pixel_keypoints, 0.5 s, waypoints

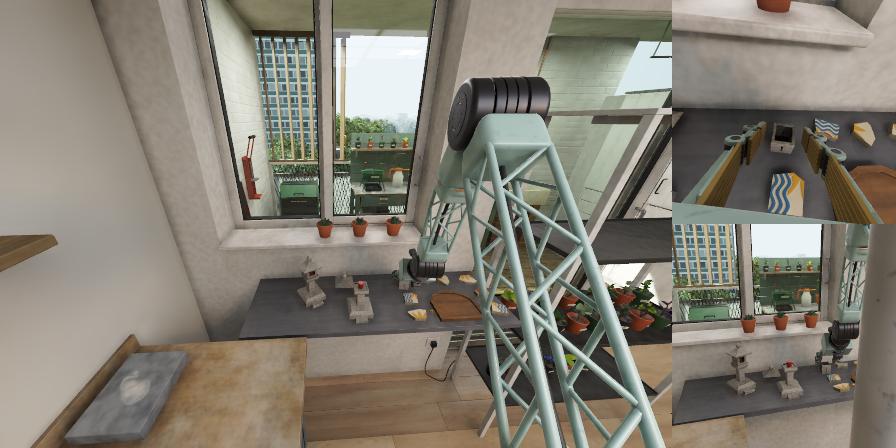R 326 249 1058, 7 34 94, 100 4 -9, 72. Camera 751, 0 -90 -43

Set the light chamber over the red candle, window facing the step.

R572577530557581527575583527
